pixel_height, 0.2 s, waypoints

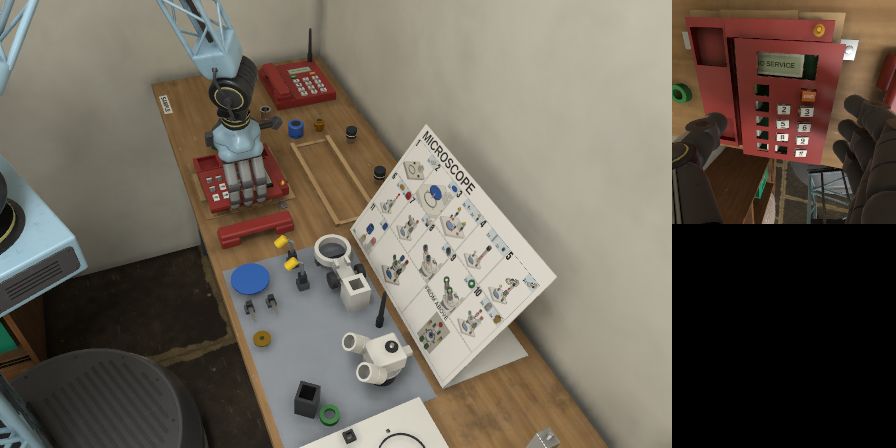R -184 856 966, -7 98 19, 38 20 -90, 130, tips 0 -78 176, 30 75 178, 0 75 178, -30 75 178. Base. Camera 933, 4 72 69, 100 -5 0

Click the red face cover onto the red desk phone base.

R237175067500500500501t500500500i500500500m500500500r500500500 B500500500
